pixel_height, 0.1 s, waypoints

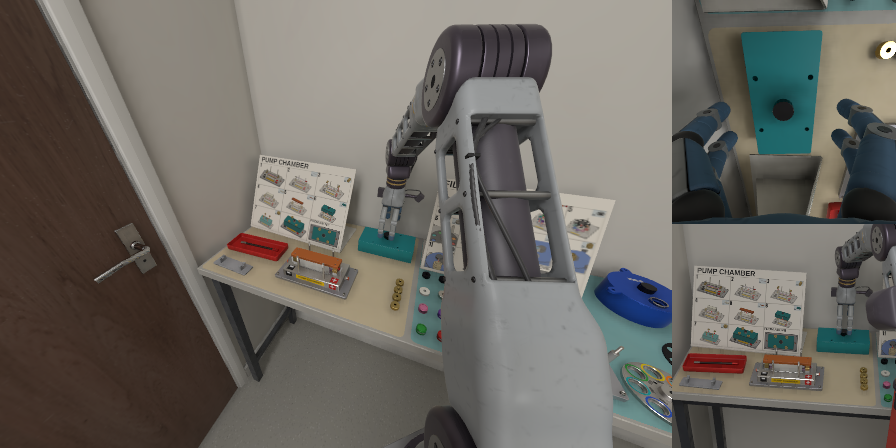R 187 435 664, 0 100 0, -37 0 -93, 112, tips 18 -64 147, 18 64 147, -18 63 147, -18 -64 147. Base. Head -18 33. Camera 541, 0 54 84, 100 0 0

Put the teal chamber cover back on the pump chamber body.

R388226099500501501499t500500500i500500500m500500500r500500500 B500500500 E501500
